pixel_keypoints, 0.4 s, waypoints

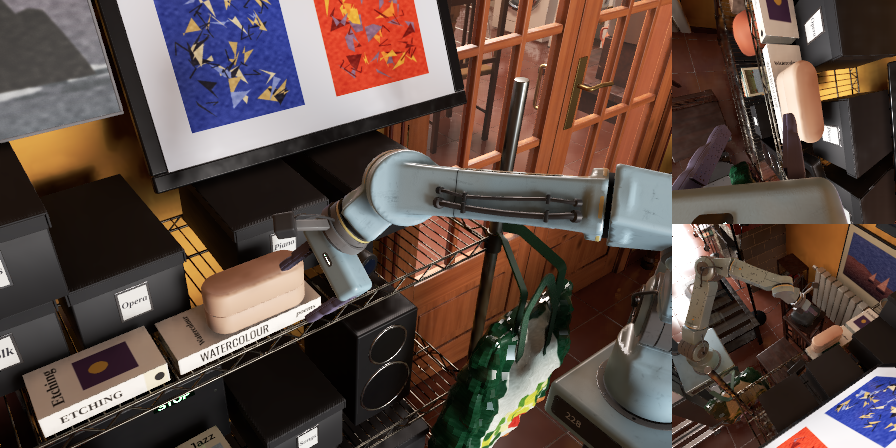R -58 56 806, -70 52 50, -46 -85 24, 64. Base. Camera 673, 0 -83 -56

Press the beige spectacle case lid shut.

done
